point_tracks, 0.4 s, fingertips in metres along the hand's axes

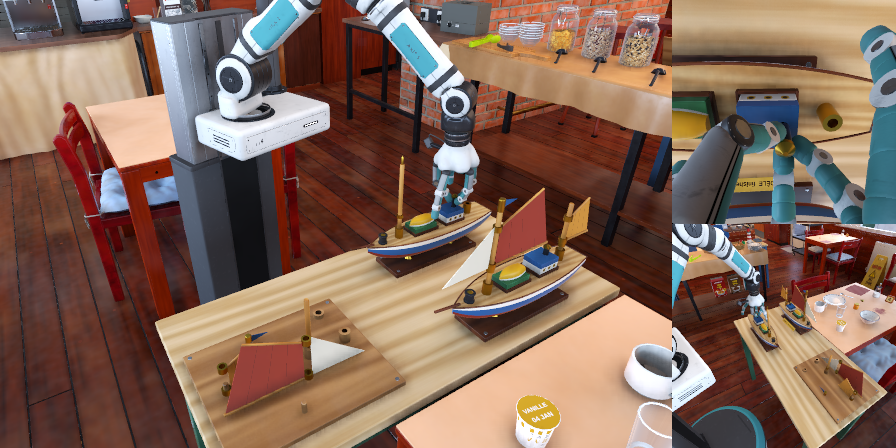R 297 -66 1230, 9 84 53, 92 13 -36, 6, tips 0 -11 146, 89 -29 145, 7 9 146, -6 8 146, -90 -29 145. Base. Camera 713, -2 -86 -51
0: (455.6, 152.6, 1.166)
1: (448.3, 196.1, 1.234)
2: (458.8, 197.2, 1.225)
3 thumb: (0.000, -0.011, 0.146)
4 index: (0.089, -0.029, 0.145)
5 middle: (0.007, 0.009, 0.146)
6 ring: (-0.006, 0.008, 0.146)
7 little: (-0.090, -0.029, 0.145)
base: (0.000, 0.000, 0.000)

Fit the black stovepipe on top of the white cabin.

0: (455.3, 156.6, 1.172)
1: (449.3, 199.8, 1.239)
2: (457.3, 200.7, 1.232)
3 thumb: (0.000, 0.005, 0.136)
5 middle: (-0.001, -0.002, 0.138)
6 ring: (0.002, -0.004, 0.137)
7 little: (-0.089, -0.029, 0.145)
